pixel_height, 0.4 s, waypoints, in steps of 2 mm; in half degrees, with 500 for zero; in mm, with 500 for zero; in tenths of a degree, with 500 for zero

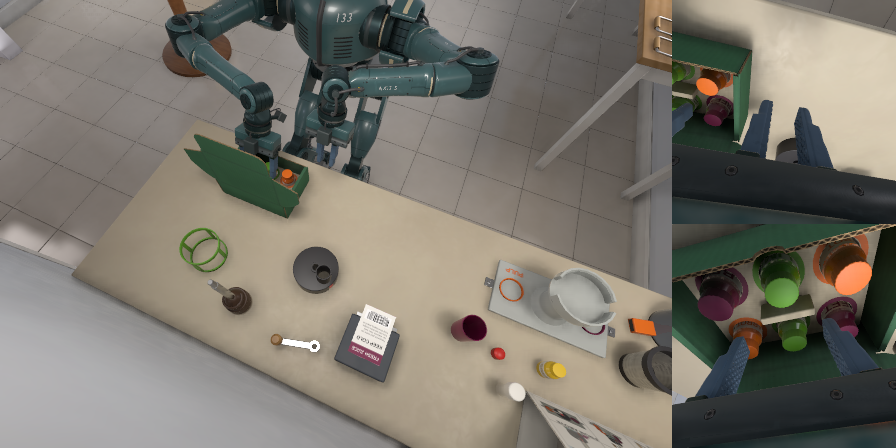R -208 741 504, -14 94 -31, 92 1 -40, 76. L -18 692 505, -11 97 -24, 91 0 -41, 24. Base. Camera 1612, 1 91 41, 100 -1 0

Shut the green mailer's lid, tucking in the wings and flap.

R232142447509500497500 L299168446500500500500 B500500500
